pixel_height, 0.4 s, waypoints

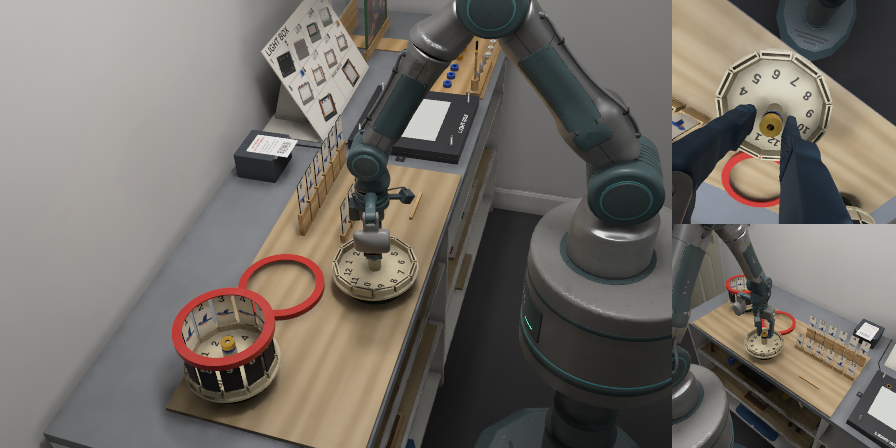R 5 1057 1126, 0 100 0, -4 0 -100, 36. Base. Camera 1175, -5 65 76, 100 7 0

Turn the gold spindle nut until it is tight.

R379249119500394500500 B500500500
